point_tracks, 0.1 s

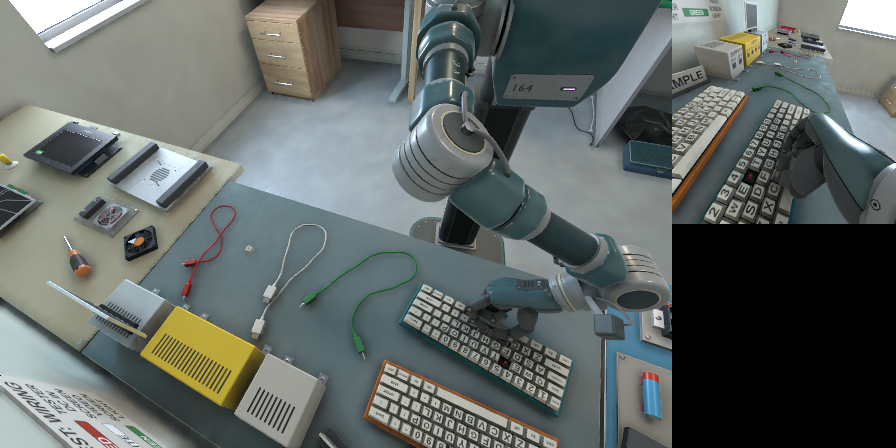R 275 197 568, -20 82 53, -82 -43 37, 1, tips 17 36 107, 18 62 109, 6 43 75, -10 40 66, -21 39 59. Base. Camera 629, -12 -58 -80
0: (520.3, 283.8, 0.504)
1: (492.4, 334.9, 0.564)
2: (480.8, 328.4, 0.571)
3: (0.017, 0.036, 0.107)
4: (0.018, 0.062, 0.109)
5: (0.006, 0.043, 0.075)
6: (-0.010, 0.040, 0.066)
7: (-0.021, 0.039, 0.059)
base: (0.000, 0.000, 0.000)

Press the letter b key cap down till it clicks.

0: (510.0, 275.3, 0.500)
1: (485.6, 331.1, 0.555)
2: (464.3, 317.6, 0.571)
3: (0.016, 0.020, 0.109)
4: (0.017, 0.068, 0.108)
